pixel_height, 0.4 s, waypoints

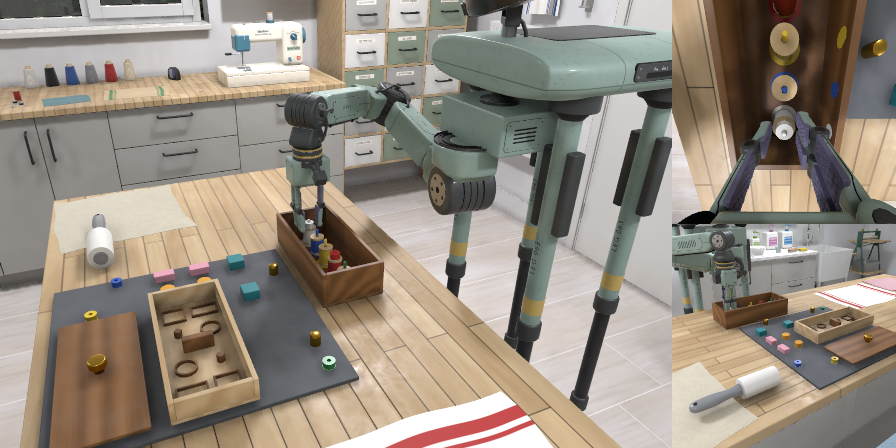R -61 518 1052, 0 100 0, -92 0 -39, 31. Base. Camera 585, 0 45 89, 100 0 0

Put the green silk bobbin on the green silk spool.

R309209107 B500500500
